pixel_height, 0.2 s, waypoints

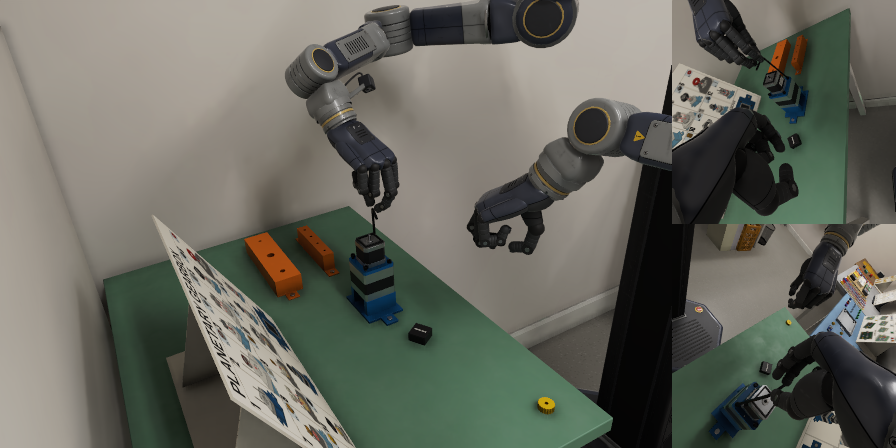R 32 397 813, 0 100 0, 70 0 -71, 10, tips 15 35 124, 24 59 126, 6 59 125, -10 40 66, -21 39 60. L 210 436 682, 0 100 0, 88 0 -48, 7, tips 17 -32 106, 18 -63 108, 7 -43 74, -10 -40 66, -21 -39 59. Base. Camera 607, -4 47 88, 100 9 0

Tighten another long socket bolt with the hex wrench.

R374199209501442500499t500500501m500500501r500500500l500500500 L502251172500501500501i500501500m500500500r500500500l500500499 B500500500
